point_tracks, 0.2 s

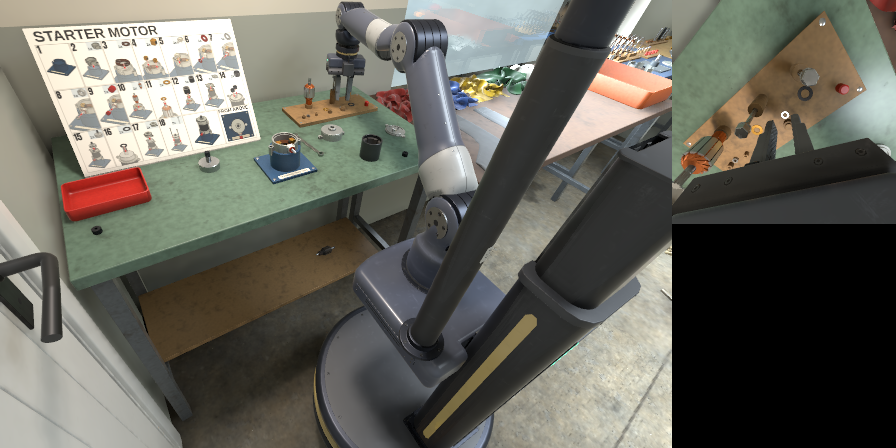R 20 -413 1092, -9 73 68, 98 -6 20, 23. Base. Camera 1353, 9 -72 -69
0: (345.5, 55.2, 1.011)
1: (334.8, 94.7, 1.088)
2: (347.7, 94.9, 1.097)
base: (0.000, 0.000, 0.000)

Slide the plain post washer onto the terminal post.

0: (345.6, 60.4, 1.022)
1: (335.0, 99.1, 1.099)
2: (347.8, 99.3, 1.108)
